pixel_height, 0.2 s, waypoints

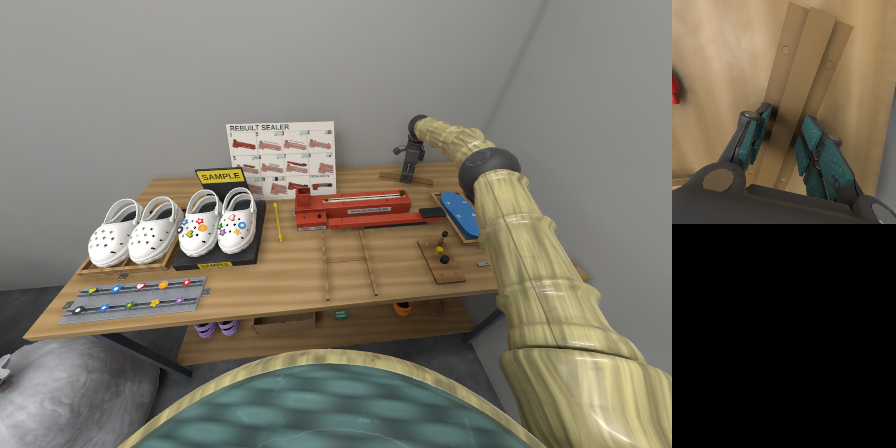R 332 589 905, -1 100 0, 29 0 96, 42. Base. Camera 609, 0 71 71, 100 0 0

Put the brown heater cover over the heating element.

R405175019500500500479
